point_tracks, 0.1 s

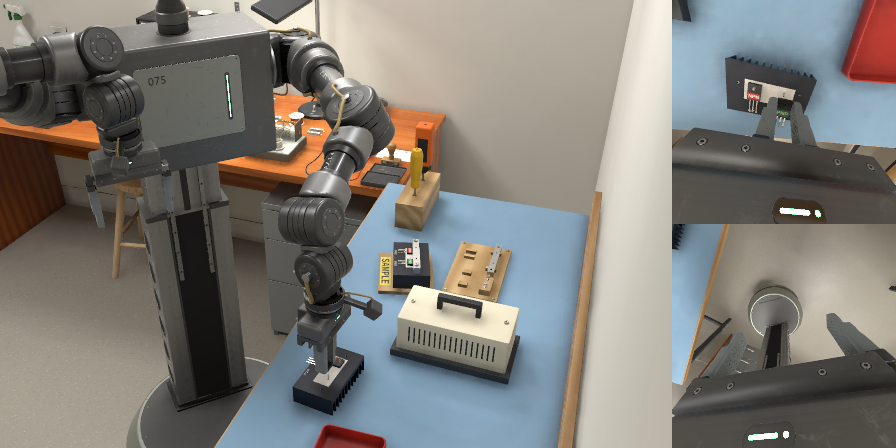R -356 -22 1253, 2 85 52, -91 23 -35, 110. L -19 242 1248, 0 85 53, -46 47 -75, 19. Base. Camera 941, -1 -85 -52
0: (122.4, 149.4, 1.190)
1: (170.4, 202.6, 1.276)
2: (96.5, 219.2, 1.230)
10: (323.5, 306.8, 1.185)
11: (319.2, 367.2, 1.234)
12: (329.5, 353.4, 1.263)
base: (0.000, 0.000, 0.000)

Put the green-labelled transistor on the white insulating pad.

0: (122.2, 149.4, 1.190)
1: (170.2, 202.5, 1.276)
2: (96.3, 219.2, 1.230)
10: (324.0, 309.4, 1.189)
11: (320.4, 368.7, 1.239)
12: (329.4, 356.7, 1.265)
